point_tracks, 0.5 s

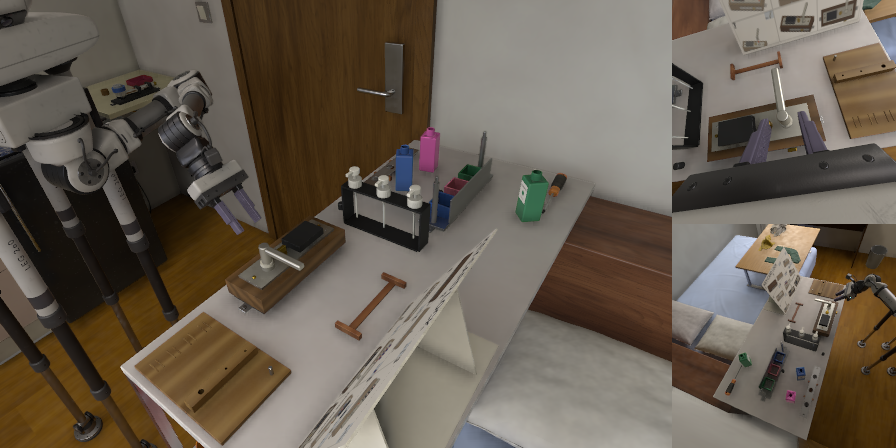R -185 -4 905, 58 81 9, -61 51 -61, 39. Base. Camera 679, -7 -81 -59
0: (210.2, 173.3, 0.894)
1: (255.6, 214.0, 0.923)
2: (234.8, 228.3, 0.887)
base: (0.000, 0.000, 0.000)

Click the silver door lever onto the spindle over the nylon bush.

0: (188.1, 155.3, 0.880)
1: (238.6, 194.8, 0.916)
2: (208.8, 213.5, 0.867)
